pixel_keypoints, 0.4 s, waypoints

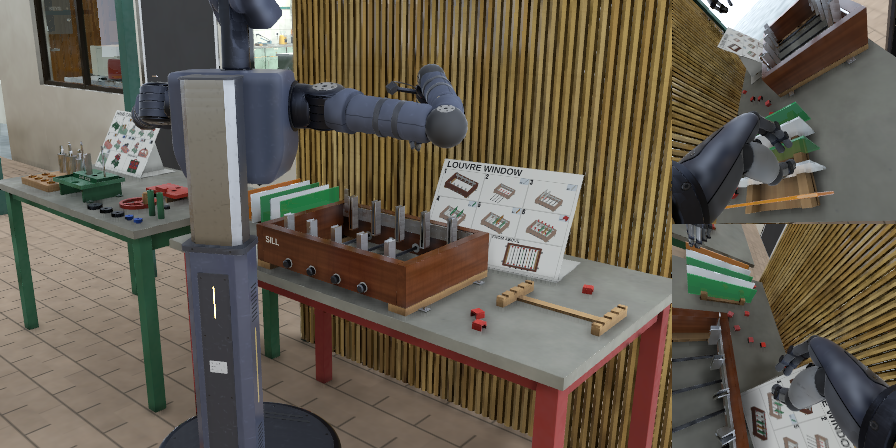R 229 -224 1997, 1 96 28, -7 -28 96, 20, tips 16 29 124, 24 64 126, 6 65 125, -10 40 66, -21 39 59. L -267 -145 2366, 1 96 28, -87 -13 47, 17, tips 15 -31 124, 23 -63 125, 6 -63 125, -10 -40 67, -22 -39 60. Base. Camera 683, -1 -96 -28

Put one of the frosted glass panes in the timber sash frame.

R580318500580383498578378502t500500500i500501499r500500500l500500500 L419381499415433501426435499t500500500i501500500m500500500r500500500l500500499 B531498408
